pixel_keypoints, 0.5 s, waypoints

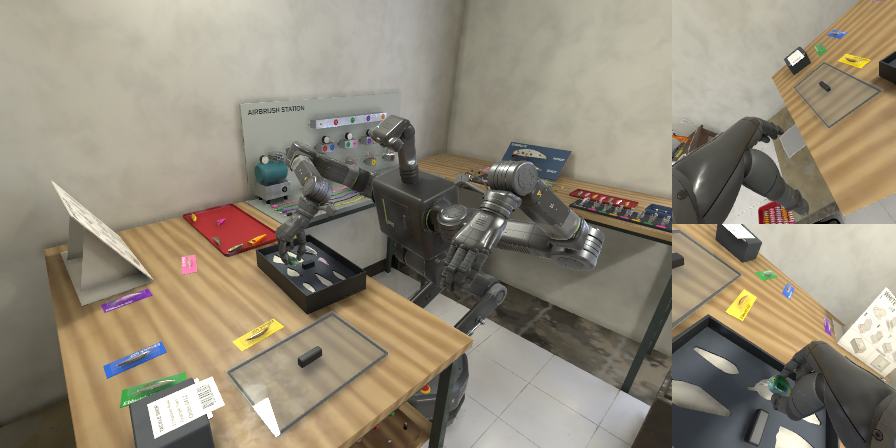R -133 107 1094, 0 92 40, -83 23 -51, 15, tips 14 26 124, 15 67 125, 7 45 63, -10 43 56, -22 42 51. L 270 105 767, 0 91 41, 77 -26 58, 96, tips 15 12 123, 21 -106 124, 4 -106 125, -13 -107 122, -28 -104 102. Base. Camera 625, 0 -91 -41

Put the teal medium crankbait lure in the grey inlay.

R455512510459563507453566514t500505500i501496500m500500500r500500500l500500500 L633495500 B500500500
